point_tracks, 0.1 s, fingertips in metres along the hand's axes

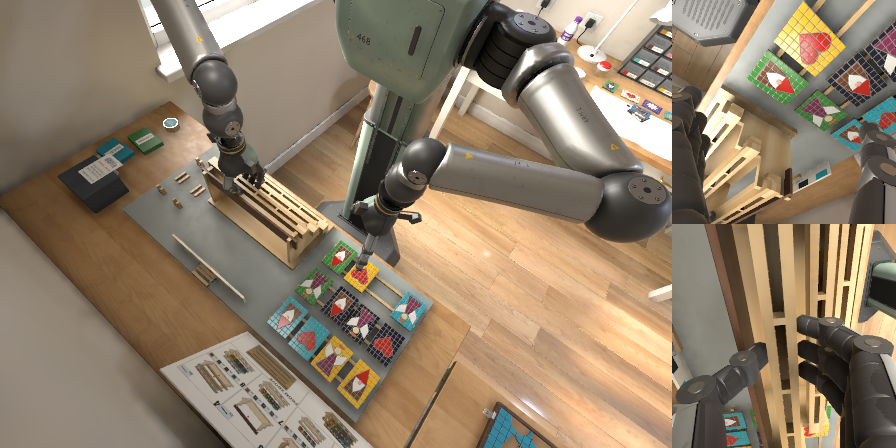R -236 -102 860, -5 46 88, 62 -68 39, 20, tips 0 -20 144, 23 18 147, 0 18 147, -23 18 147. L 62 30 803, -29 46 84, -6 87 -50, 126, tips 0 76 145, 23 -74 147, 0 -74 147, -23 -74 147. Base. Camera 1742, 11 -50 -86
0: (234.5, 154.0, 0.754)
1: (238.8, 188.8, 0.852)
2: (250.0, 179.1, 0.868)
3 thumb: (0.000, -0.020, 0.144)
4 index: (0.023, 0.018, 0.147)
5 middle: (0.000, 0.018, 0.147)
6 ring: (-0.023, 0.018, 0.147)
10: (380.2, 211.2, 0.702)
11: (359.7, 263.2, 0.767)
12: (361.2, 210.0, 0.840)
13 thumb: (0.000, 0.076, 0.145)
14 index: (0.023, -0.074, 0.147)
15 middle: (0.000, -0.074, 0.147)
16 ring: (-0.023, -0.074, 0.147)
base: (0.000, 0.000, 0.000)

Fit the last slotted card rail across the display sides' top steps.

0: (234.6, 153.7, 0.754)
1: (238.7, 188.8, 0.852)
2: (250.5, 178.5, 0.868)
3 thumb: (0.000, -0.022, 0.144)
4 index: (0.023, 0.019, 0.147)
5 middle: (0.000, 0.019, 0.147)
6 ring: (-0.023, 0.019, 0.147)
10: (380.1, 211.1, 0.703)
11: (359.6, 263.1, 0.767)
12: (361.1, 210.0, 0.840)
13 thumb: (0.000, 0.075, 0.145)
